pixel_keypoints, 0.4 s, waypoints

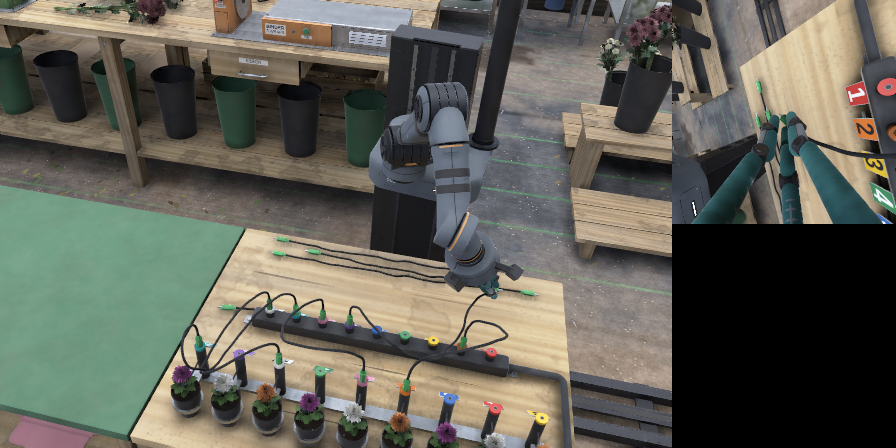R 348 145 1336, 42 45 78, 21 80 -57, 14. Base. Camera 1861, 2 -78 -63

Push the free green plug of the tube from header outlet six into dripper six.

R604519436603569434607579438 B500500500
